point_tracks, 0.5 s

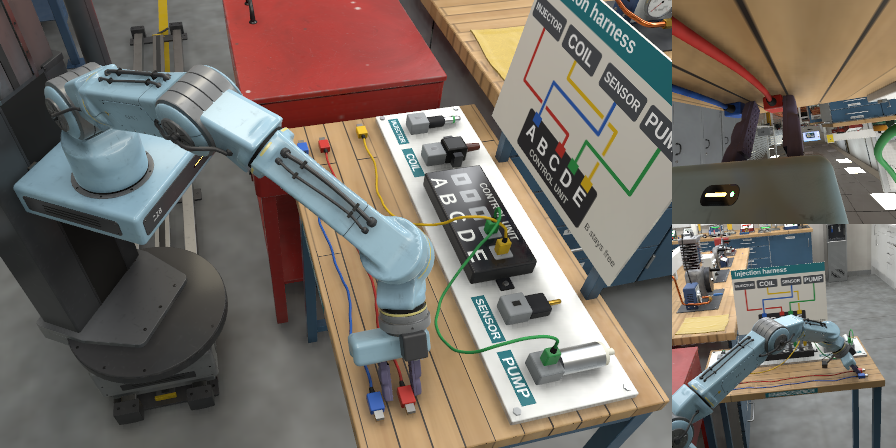R 105 224 786, 13 97 23, 97 -16 15, 29. Base. Camera 744, 1 -68 -73
0: (401.8, 303.8, 0.759)
1: (393.5, 388.2, 0.782)
2: (427.2, 380.9, 0.790)
base: (0.000, 0.000, 0.000)

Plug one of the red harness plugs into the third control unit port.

0: (401.9, 303.7, 0.759)
1: (403.6, 385.9, 0.785)
2: (417.4, 382.9, 0.788)
